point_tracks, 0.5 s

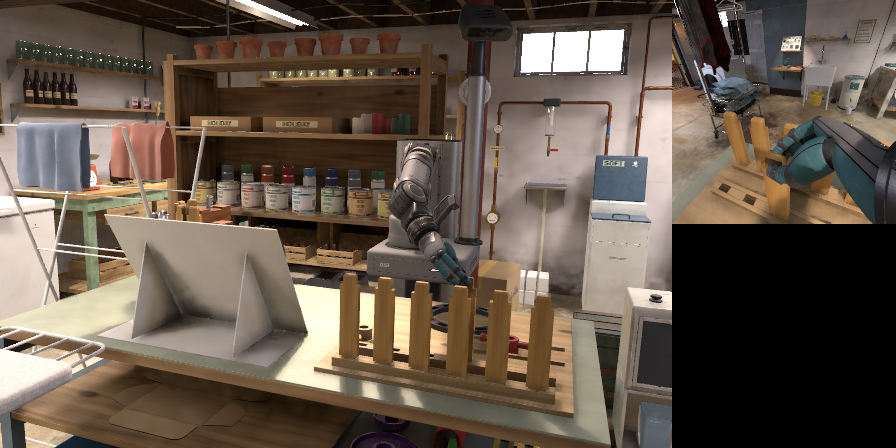R 237 105 1061, 64 75 -14, -38 15 -91, 11, tips 13 27 104, 20 50 106, 6 51 106. Base. Camera 461, 1 -99 -17
0: (420.0, 230.7, 1.078)
1: (464.6, 277.5, 1.075)
2: (461.7, 281.6, 1.046)
3: (0.013, 0.027, 0.104)
4: (0.020, 0.050, 0.106)
5: (0.006, 0.051, 0.106)
base: (0.000, 0.000, 0.000)

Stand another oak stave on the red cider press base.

0: (420.1, 233.0, 1.078)
1: (464.1, 280.5, 1.070)
2: (462.3, 283.2, 1.052)
3: (0.014, 0.040, 0.100)
4: (0.019, 0.043, 0.103)
5: (0.005, 0.043, 0.103)
